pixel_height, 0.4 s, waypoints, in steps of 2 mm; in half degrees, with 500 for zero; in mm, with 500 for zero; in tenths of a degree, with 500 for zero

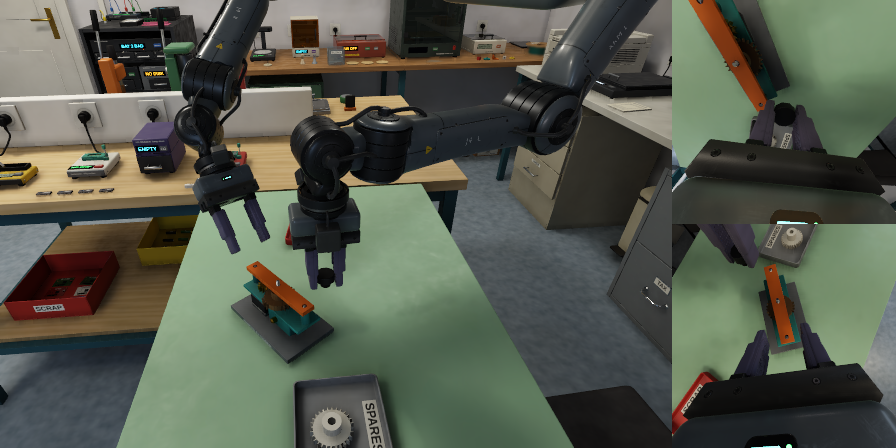R -154 405 576, 40 77 -51, -79 0 -62, 46. L -21 412 487, 0 100 -1, 98 1 17, 28. Base. Camera 1401, -1 54 84, 100 1 0

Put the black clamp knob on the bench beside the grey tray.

R264254495500492500500 L359290489501604499472 B500500500
